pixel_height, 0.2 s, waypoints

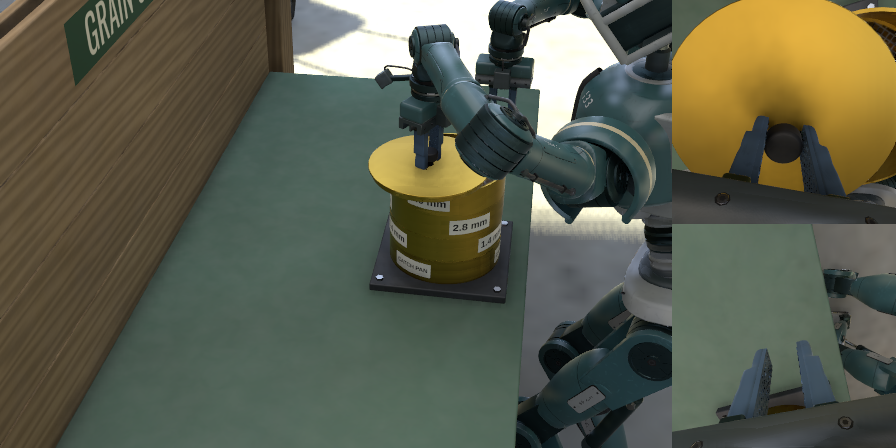R 316 988 1839, 1 100 0, 96 -1 -27, 24. L 137 886 1497, 0 100 0, 64 0 77, 29. Base. Camera 1156, -1 56 83, 100 2 0

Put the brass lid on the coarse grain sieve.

R501112168 L442150270501511499471 B500500500
